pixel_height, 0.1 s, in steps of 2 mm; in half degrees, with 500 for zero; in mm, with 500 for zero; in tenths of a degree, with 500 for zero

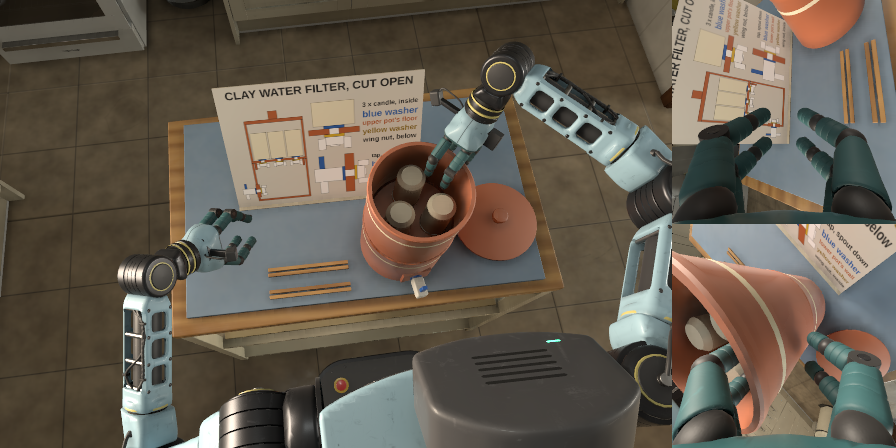R 199 854 396, -28 90 -35, 58 45 68, 45, tips 18 -29 131, 19 32 131, -19 32 131, -19 -30 131. L -186 919 299, 51 66 55, 12 58 -80, 27, tips 19 22 131, 19 -22 131, -19 -22 131, -19 22 131. Base. Camera 1941, 0 95 32, 100 0 0

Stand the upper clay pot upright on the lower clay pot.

R447162556500500500503t500496501i500500500m500499500r500499500 L239229511500500500501t500500500i500500500m500500500r500500500 B500500500
